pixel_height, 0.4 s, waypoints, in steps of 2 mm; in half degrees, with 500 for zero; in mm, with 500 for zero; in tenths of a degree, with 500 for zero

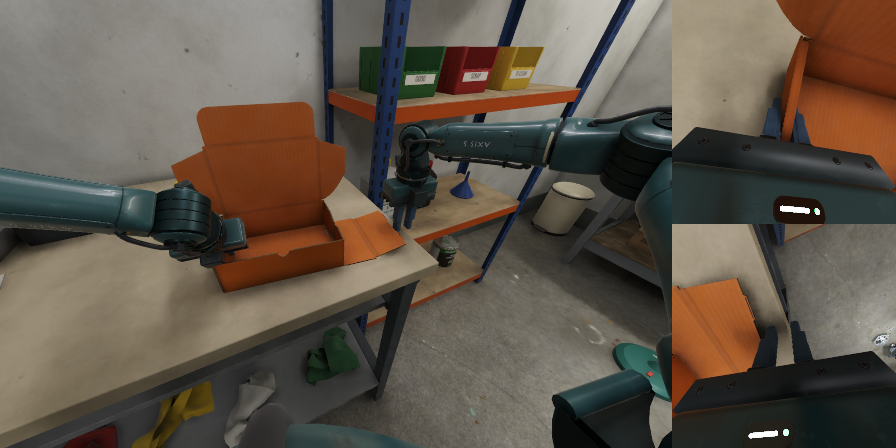R 164 348 470, 1 100 0, 95 0 31, 20. L -231 337 363, -18 80 57, 95 0 31, 10. Base. Camera 1214, 0 59 80, 100 0 0

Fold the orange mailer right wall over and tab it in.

R394222436500500500500 L226255429503500502499 B500500500
